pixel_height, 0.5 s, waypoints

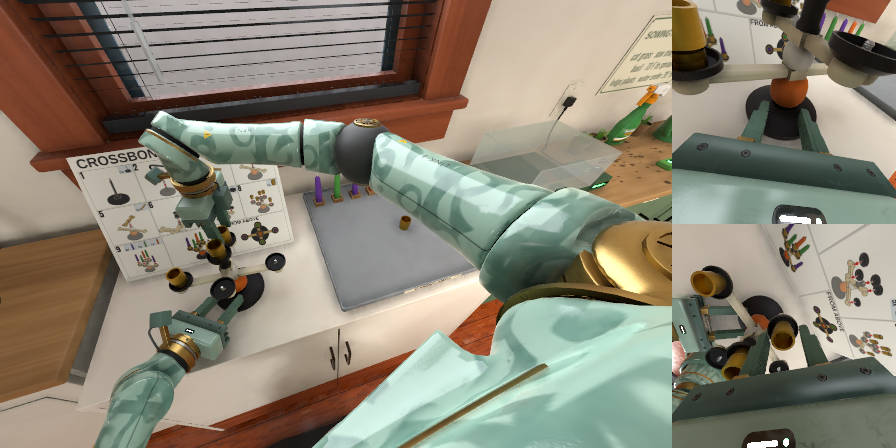R -248 405 348, -1 100 0, -2 0 100, 42. L -244 526 251, 27 30 91, 96 0 -29, 41. Base. Head -37 48. Camera 553, 0 74 67, 100 0 0

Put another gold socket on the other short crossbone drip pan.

R219226159500500500504 L228299018497501500499 B500500500 E500500
